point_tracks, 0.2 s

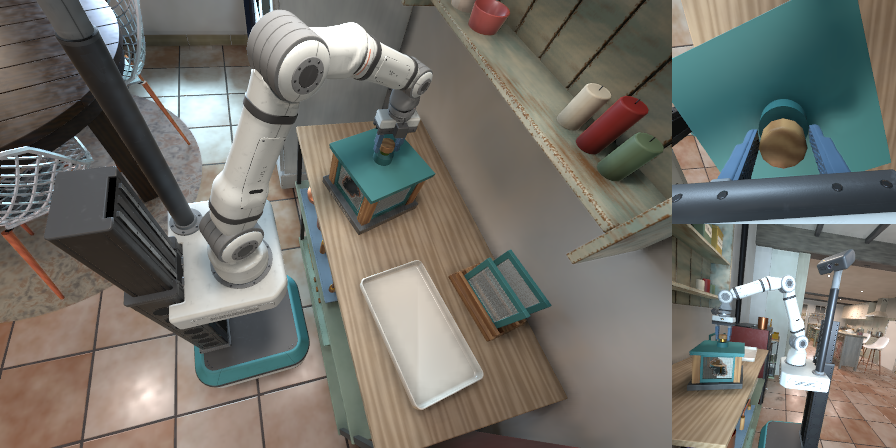R 151 -227 899, -13 51 85, 97 -13 22, 53. Base. Camera 880, 13 -50 -86
0: (398.3, 113.0, 0.796)
1: (374.3, 147.1, 0.890)
2: (397.3, 145.3, 0.907)
base: (0.000, 0.000, 0.000)

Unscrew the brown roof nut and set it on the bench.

0: (398.1, 113.2, 0.796)
1: (373.8, 142.9, 0.899)
2: (398.0, 149.4, 0.898)
